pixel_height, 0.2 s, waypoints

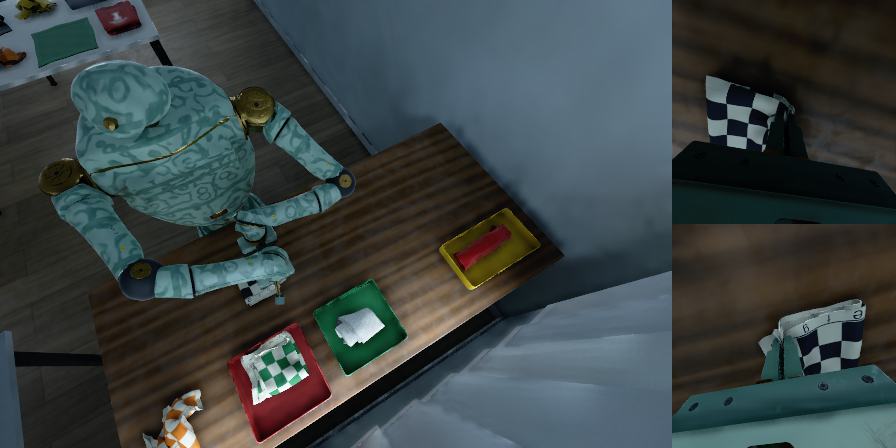R -200 976 248, -14 99 4, -87 -10 -49, 4. L -250 967 339, -5 100 -8, 86 9 50, 4. Base. Camera 1005, 0 91 42, 100 0 0

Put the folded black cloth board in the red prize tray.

R276279028500500500514 L262252038500500500496 B500500500
